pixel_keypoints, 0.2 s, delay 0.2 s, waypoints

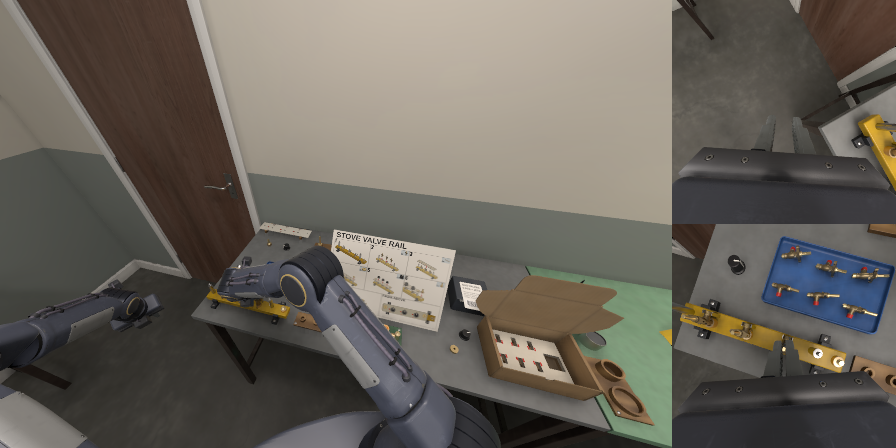R -289 258 802, -7 44 89, 99 -9 12, 5. L -614 308 741, -30 49 82, 74 -43 53, 24. Base. Head -13 39. Camera 798, 0 -78 -63

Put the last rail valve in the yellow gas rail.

R409597501412608499425605502 L299628500322631500307643500 B500500500
